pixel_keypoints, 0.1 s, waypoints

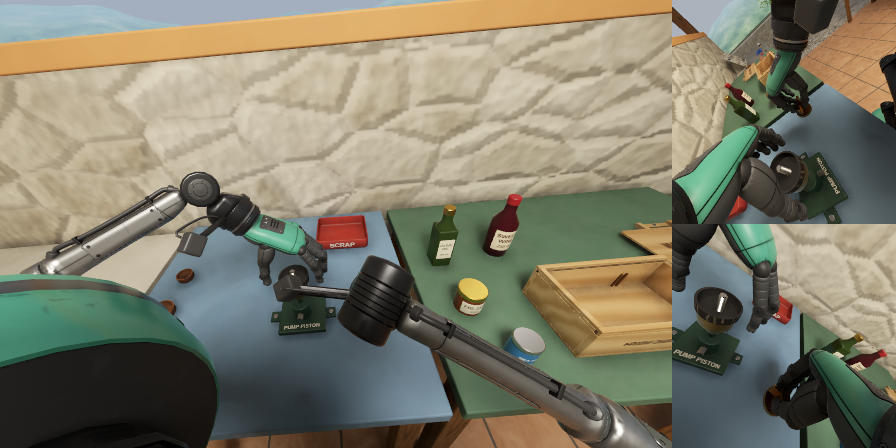R 59 162 428, 8 80 60, 19 -60 78, 9, tips 16 32 124, 21 54 125, 4 58 126, -12 52 122, -28 52 109. L -82 103 464, 7 80 59, -100 9 1, 86, tips 15 4 124, 21 -98 125, 4 -97 125, -12 -98 122, -27 -94 107. Base. Camera 1302, -8 -80 -60

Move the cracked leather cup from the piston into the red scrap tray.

R531545438532630456530615442t500517494i499492497m501491496r500498499l500501500 L443504499428582500486574498t500500500i500500500m500500500r500500500l499497498 B500500500
